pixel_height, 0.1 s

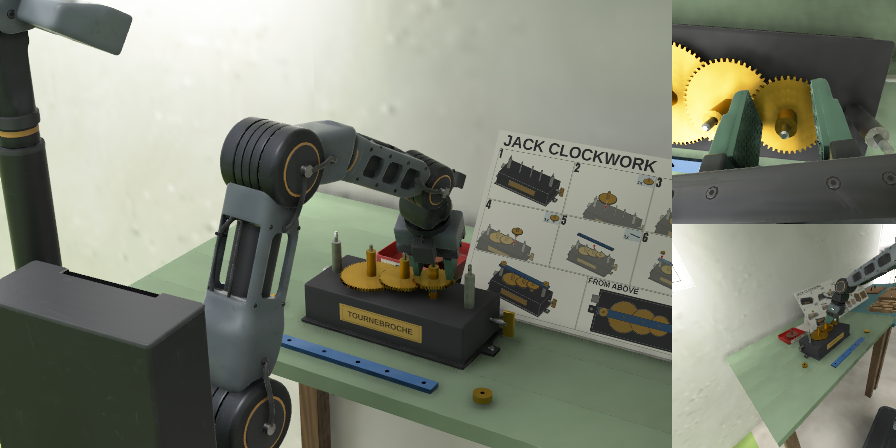R 133 770 1571, 14 91 39, 94 0 -34, 40. Base. Camera 893, -1 41 91, 100 3 0

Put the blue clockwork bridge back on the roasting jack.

R434257135 B500500500
